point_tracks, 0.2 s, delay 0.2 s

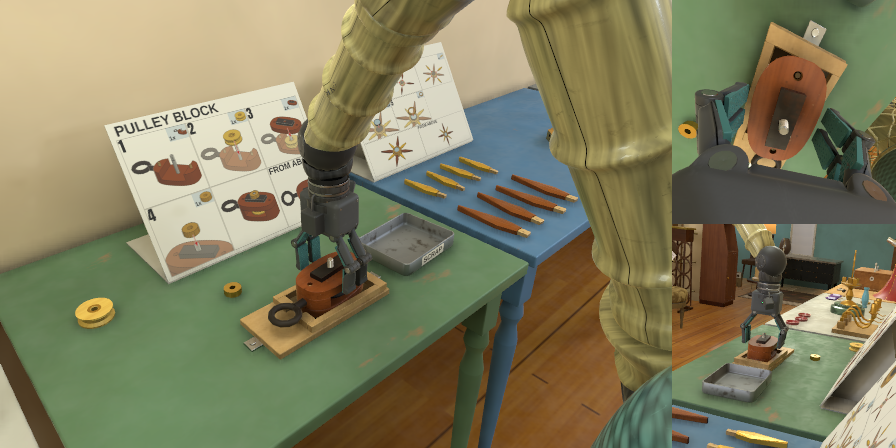R -8 78 875, 2 87 50, 75 32 -58, 92. Camera 569, -1 -87 -50
0: (328.4, 206.6, 0.814)
1: (306.1, 257.6, 0.907)
2: (355.7, 282.5, 0.842)

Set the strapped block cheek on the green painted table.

0: (328.2, 206.5, 0.814)
1: (314.3, 261.7, 0.895)
2: (346.1, 277.7, 0.853)
